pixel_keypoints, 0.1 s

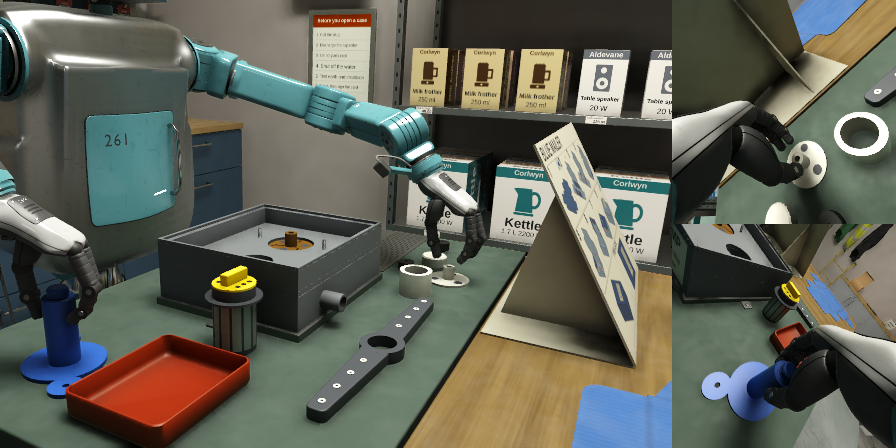R -322 98 657, -3 97 26, 99 5 -9, 32, tips 16 23 125, 24 71 125, 6 70 125. L 196 49 970, -3 96 26, -88 -15 44, 29, tips 15 -25 125, 24 -68 125, 7 -69 125. Base. Camera 348, 3 -96 -26

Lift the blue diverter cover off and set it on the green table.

R212472499200620499247625499t500498500i500502500m500502500 L618439500598538501628545499t500500500i500500500m500500500 B500500500
